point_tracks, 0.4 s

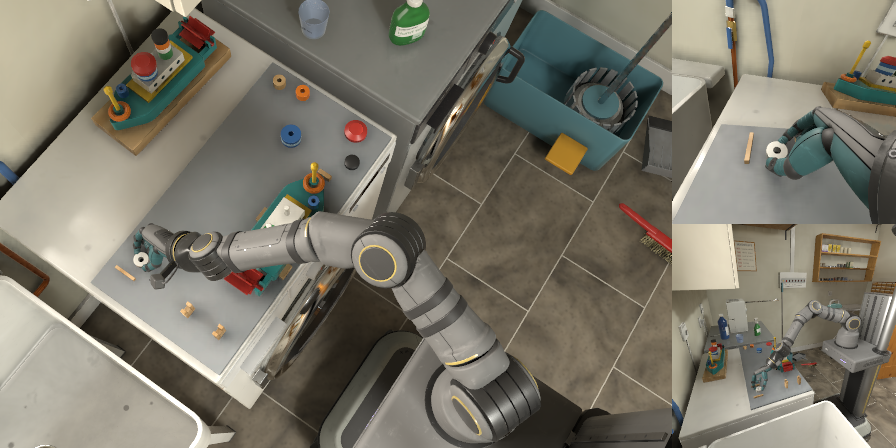R -358 63 1270, -51 51 69, -50 -83 24, 12, tips 13 21 104, 13 56 105, 6 37 56. Base. Camera 1264, 5 -31 -95
0: (163.3, 224.0, 1.187)
1: (144.8, 264.6, 1.266)
2: (137.3, 249.8, 1.274)
3: (0.013, 0.021, 0.104)
4: (0.013, 0.056, 0.105)
5: (0.006, 0.037, 0.056)
base: (0.000, 0.000, 0.000)

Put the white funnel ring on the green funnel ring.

0: (175.0, 215.2, 1.127)
1: (150.6, 251.0, 1.210)
2: (147.4, 240.7, 1.215)
3: (0.013, 0.030, 0.102)
4: (0.014, 0.048, 0.103)
5: (0.006, 0.038, 0.053)
